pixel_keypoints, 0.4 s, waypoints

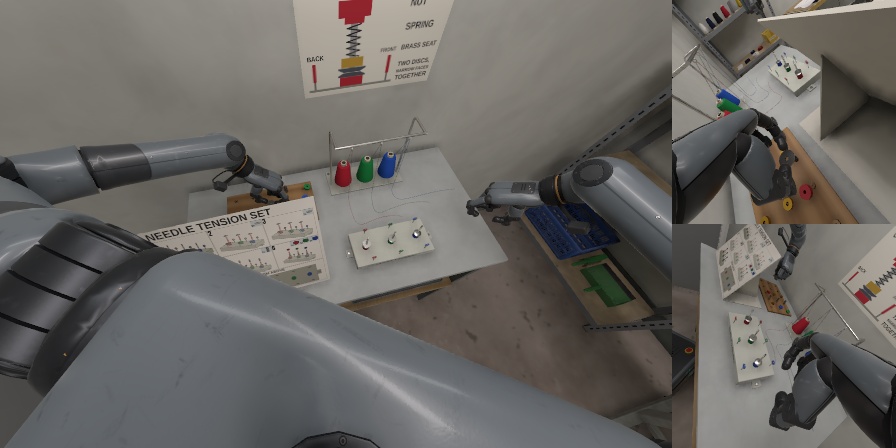R 390 -19 599, 0 48 88, -86 -45 24, 19, tips 17 22 107, 26 71 109, 6 44 75, -13 40 66. L -204 -68 724, -11 56 82, -99 4 -16, 10, tips 17 -27 108, 25 -62 110, 6 -45 64, -13 -42 57. Base. Head 22 62. Camera 742, 0 -47 -88

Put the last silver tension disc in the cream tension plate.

R677447500t500499500i500500500m500500500r500500500 L484416464477462461483461463t501495498i500505498m500500500r500500500 B500500500
